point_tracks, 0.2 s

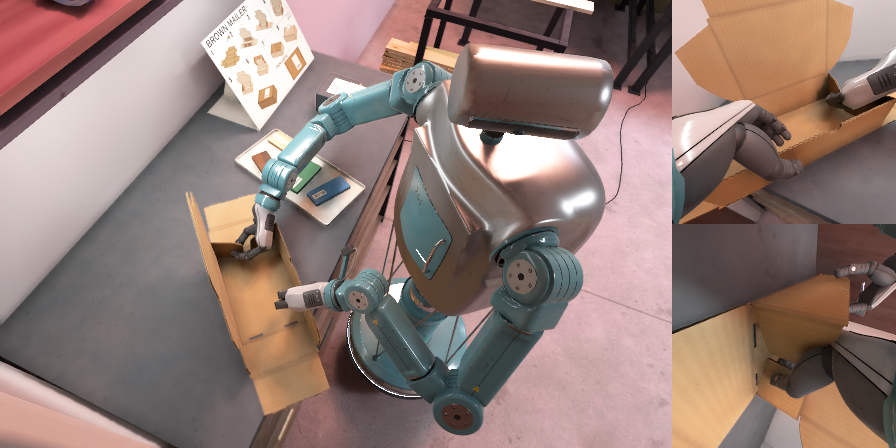R -248 71 1050, -81 51 28, 40 84 -37, 0, tips 16 37 123, 21 50 125, 7 47 124. L -91 160 967, -24 10 96, 93 -24 26, 35, tips 15 -22 124, 21 -72 125, 4 -72 125. Base. Camera 957, 5 -55 -83
0: (273.2, 226.9, 1.017)
1: (235.0, 247.8, 1.053)
2: (237.5, 254.7, 1.046)
3: (0.016, 0.037, 0.123)
4: (0.021, 0.050, 0.125)
5: (0.007, 0.047, 0.124)
10: (304.9, 295.3, 0.852)
11: (307.1, 288.7, 0.975)
12: (284.3, 295.4, 0.960)
13: (0.015, -0.022, 0.124)
14: (0.021, -0.072, 0.125)
15: (0.004, -0.072, 0.125)
base: (0.000, 0.000, 0.000)

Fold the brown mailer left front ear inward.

0: (273.5, 229.3, 1.029)
1: (235.1, 249.7, 1.064)
2: (237.6, 256.5, 1.056)
3: (0.019, 0.067, 0.108)
4: (0.019, 0.030, 0.114)
5: (0.005, 0.039, 0.119)
10: (316.5, 311.0, 0.832)
11: (313.8, 307.4, 0.953)
12: (290.9, 314.2, 0.934)
13: (0.015, -0.021, 0.125)
14: (0.022, -0.071, 0.126)
15: (0.004, -0.071, 0.125)
